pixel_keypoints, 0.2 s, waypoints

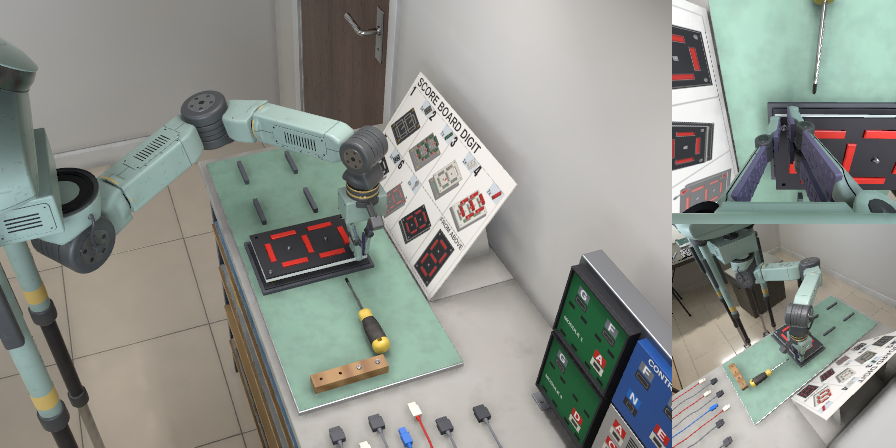R 51 46 1510, 0 74 67, -94 22 -25, 7. Base. Camera 1115, 0 -74 -67

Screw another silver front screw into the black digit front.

R524466500527533497517531503 B500500500
